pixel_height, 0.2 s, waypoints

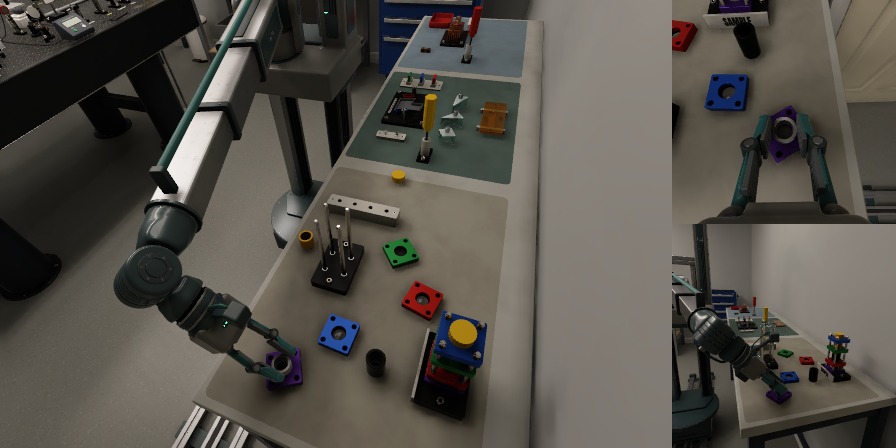R -133 532 195, 67 70 -26, -36 0 -93, 29. Camera 572, -6 75 66, 100 8 0

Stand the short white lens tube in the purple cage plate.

R279361034500500500471
